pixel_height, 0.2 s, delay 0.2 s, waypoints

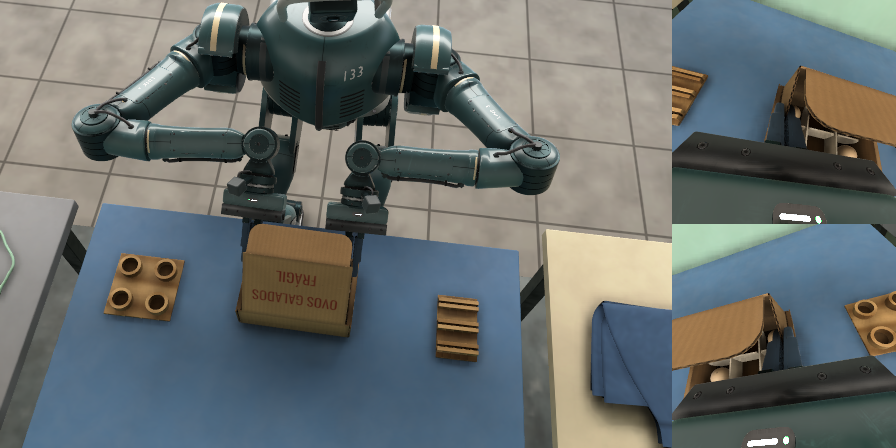R -124 1063 495, -11 58 -81, -99 2 15, 2. L 67 1065 470, -8 57 -81, -100 -3 8, 2. Base. Camera 1189, 3 88 47, 100 -4 0

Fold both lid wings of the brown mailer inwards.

R248254120496500500499 L350269119496499500501 B500500500
